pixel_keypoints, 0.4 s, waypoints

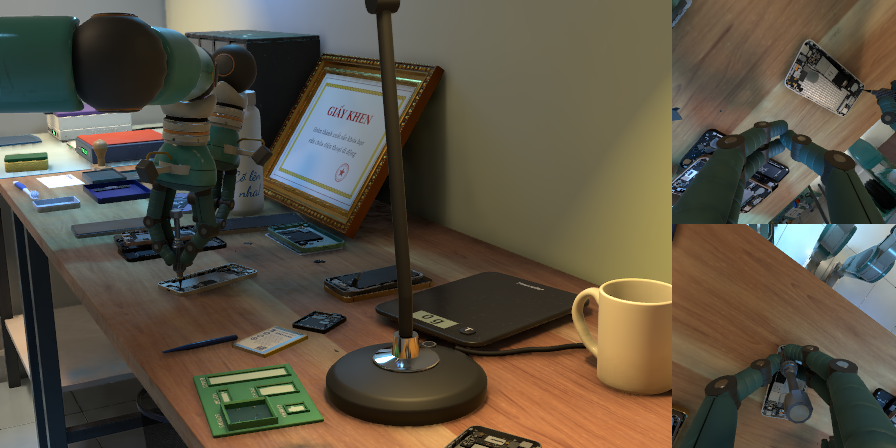R -203 38 1216, -8 97 22, -88 -17 45, 3, tips 0 -10 145, 12 8 146, -12 12 145. L -194 3 1367, -18 98 1, -34 -5 -94, 0, tips 0 4 145, 12 -4 146, -12 -5 146. Base. Camera 391, -2 -97 -25

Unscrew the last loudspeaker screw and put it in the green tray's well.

R349402499350539500339535498t500519490i500490496m500480490 L383382500t500498499i500501499m500501500 B500500500
